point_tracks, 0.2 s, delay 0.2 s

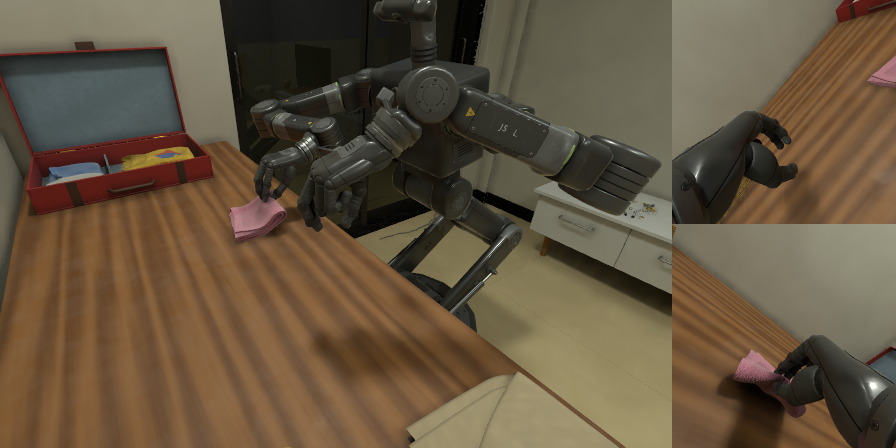R -170 -68 906, -41 89 22, -74 -18 -65, 5, tips 15 33 125, 22 53 126, 4 53 126, -12 48 122, -28 49 109. L -7 -7 564, -10 87 49, 97 -1 22, 30, tips 15 -24 125, 24 -69 125, 6 -69 125, -10 -40 66, -21 -39 59. Base. Camera 471, 0 -86 -51
0: (284.8, 150.5, 0.880)
1: (270.9, 196.7, 0.915)
2: (262.2, 194.4, 0.898)
3: (0.015, 0.033, 0.125)
4: (0.022, 0.053, 0.126)
5: (0.004, 0.053, 0.126)
6: (-0.012, 0.048, 0.122)
7: (-0.028, 0.049, 0.109)
10: (339.1, 142.8, 0.506)
11: (346.3, 218.5, 0.569)
12: (314.8, 218.8, 0.558)
13: (0.015, -0.024, 0.125)
14: (0.024, -0.069, 0.125)
15: (0.006, -0.069, 0.125)
16: (-0.010, -0.040, 0.066)
17: (-0.021, -0.039, 0.059)
base: (0.000, 0.000, 0.000)

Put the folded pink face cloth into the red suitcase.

0: (264.1, 124.5, 0.829)
1: (253.3, 174.8, 0.868)
2: (245.4, 173.2, 0.856)
3: (0.016, 0.052, 0.119)
4: (0.020, 0.040, 0.121)
5: (0.004, 0.047, 0.123)
7: (-0.027, 0.049, 0.109)
10: (339.1, 142.6, 0.506)
11: (346.4, 218.4, 0.569)
12: (314.6, 218.7, 0.558)
14: (0.024, -0.070, 0.126)
